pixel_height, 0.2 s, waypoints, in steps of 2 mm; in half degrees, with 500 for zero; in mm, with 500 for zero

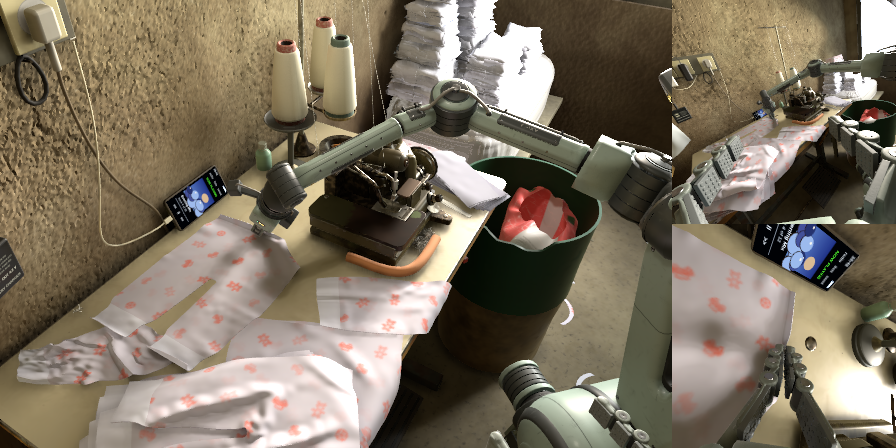R -156 758 885, -30 81 50, 49 -32 81, 2. L 216 518 303, -34 7 94, 94 6 34, 116. Camera 1536, 0 65 76, 100 -1 0

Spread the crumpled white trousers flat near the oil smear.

R259226389500500500528 L544419509
